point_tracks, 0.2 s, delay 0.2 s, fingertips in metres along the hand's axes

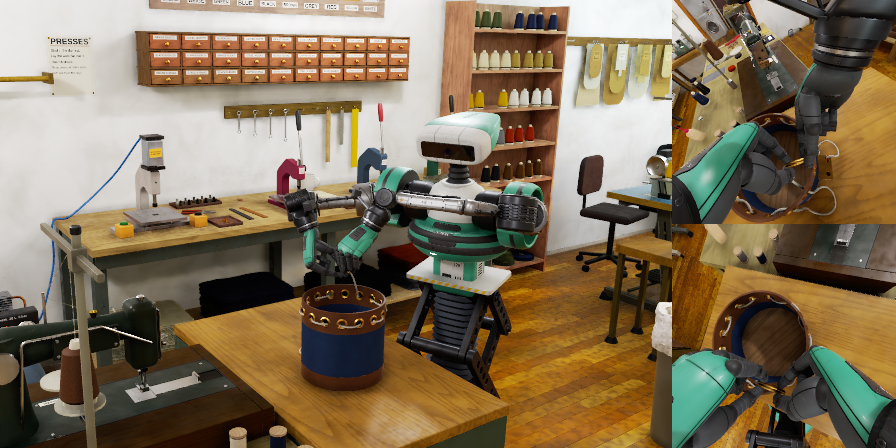R 11 125 1919, 84 53 12, -50 84 -23, 1, tips 14 35 125, 16 57 126, 6 45 63, -10 43 56, -22 42 51. L 35 126 1890, -1 86 51, 80 -30 52, 0, tips 15 -37 124, 17 -56 126, 6 -44 63, -10 -42 56, -22 -42 51. Base. Camera 1708, 2 -97 -25
0: (301.4, 246.0, 1.905)
1: (340.9, 266.1, 1.921)
2: (337.0, 272.8, 1.916)
3 thumb: (0.014, 0.035, 0.125)
4 index: (0.016, 0.057, 0.126)
5 middle: (0.006, 0.045, 0.063)
6 ring: (-0.010, 0.043, 0.056)
7 little: (-0.022, 0.042, 0.051)
10: (349.3, 231.9, 1.829)
11: (351.1, 269.3, 1.895)
12: (345.2, 271.7, 1.885)
13 thumb: (0.015, -0.037, 0.124)
14 index: (0.017, -0.056, 0.126)
15 middle: (0.006, -0.044, 0.063)
16 ring: (-0.010, -0.042, 0.056)
17 little: (-0.022, -0.042, 0.051)
base: (0.000, 0.000, 0.000)

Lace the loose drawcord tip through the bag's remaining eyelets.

0: (301.4, 246.0, 1.904)
1: (341.6, 265.0, 1.922)
2: (336.3, 274.0, 1.915)
3 thumb: (0.014, 0.029, 0.125)
4 index: (0.015, 0.063, 0.126)
5 middle: (0.006, 0.043, 0.068)
6 ring: (-0.010, 0.040, 0.060)
7 little: (-0.022, 0.041, 0.054)
10: (349.3, 231.9, 1.829)
11: (351.1, 269.2, 1.896)
12: (345.2, 271.7, 1.885)
13 thumb: (0.016, -0.048, 0.121)
14 index: (0.018, -0.046, 0.122)
15 middle: (0.006, -0.045, 0.063)
16 ring: (-0.010, -0.043, 0.056)
